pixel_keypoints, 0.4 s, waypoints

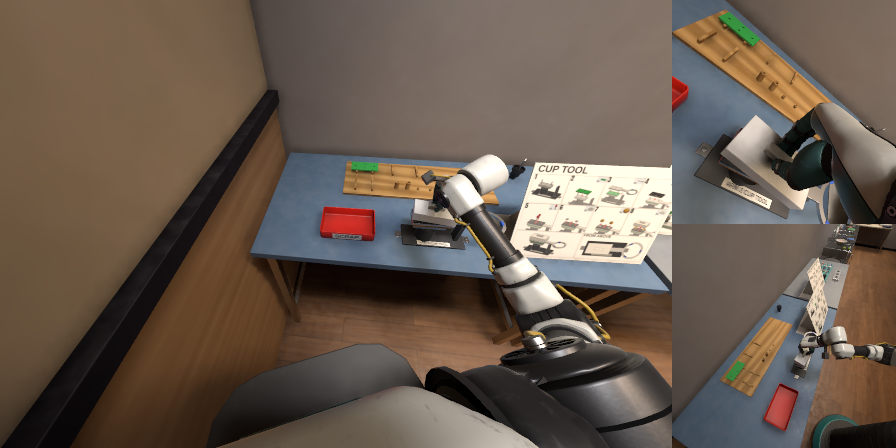R 306 -56 706, 1 64 77, 11 -76 64, 7, tips 14 36 124, 16 59 125, 4 57 125, -9 40 59, -21 40 53. Base. Head -15 50. Camera 663, 0 -64 -77

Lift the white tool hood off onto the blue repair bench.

R612406469598460477597455469t505537479i504478490m500482490r499501498l500501499 B500500500
